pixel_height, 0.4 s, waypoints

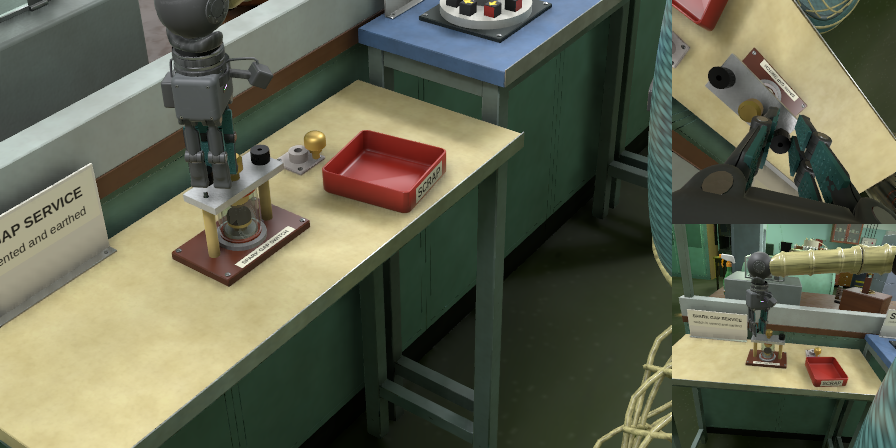R -201 764 1224, -1 100 0, -16 -1 -99, 24. Base. Camera 918, -3 58 82, 100 6 0

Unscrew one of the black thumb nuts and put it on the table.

R220158176500544500477 B500500500
